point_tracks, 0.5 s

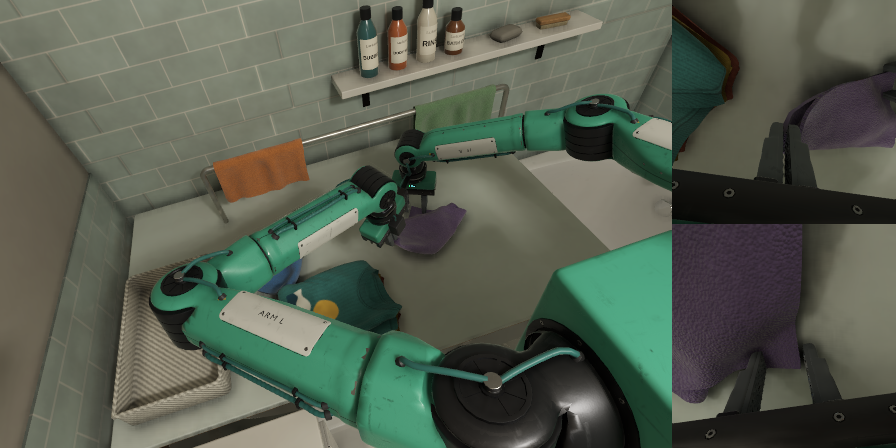R 225 -46 1088, 20 66 73, -94 -8 33, 36. L 128 35 902, 29 49 83, 56 -78 27, 4. Base. Camera 820, -13 -66 -74
0: (412.4, 174.7, 1.001)
1: (424.6, 207.3, 1.079)
2: (404.7, 206.0, 1.097)
10: (380.3, 211.8, 0.803)
11: (392.6, 234.0, 0.905)
12: (387.3, 242.0, 0.899)
base: (0.000, 0.000, 0.000)

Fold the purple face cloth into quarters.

0: (413.7, 175.8, 1.002)
1: (423.7, 208.0, 1.082)
2: (407.8, 206.9, 1.097)
10: (380.4, 211.8, 0.802)
11: (392.3, 234.5, 0.904)
12: (387.8, 241.3, 0.899)
